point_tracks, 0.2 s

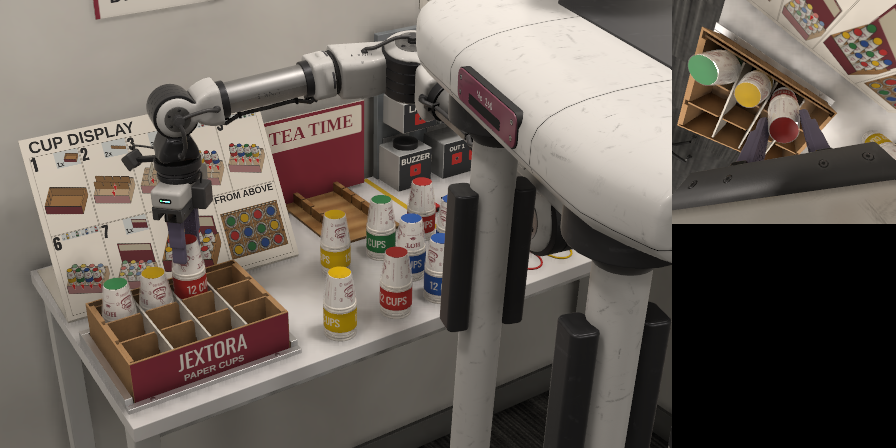R -230 36 1499, 2 88 47, 24 -46 86, 42. Base. Camera 869, -1 -88 -47
0: (178.2, 175.7, 1.443)
1: (177.6, 256.4, 1.472)
2: (192.7, 237.0, 1.526)
base: (0.000, 0.000, 0.000)

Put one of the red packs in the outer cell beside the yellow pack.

0: (180.0, 193.3, 1.456)
1: (179.8, 272.2, 1.487)
2: (193.8, 253.7, 1.537)
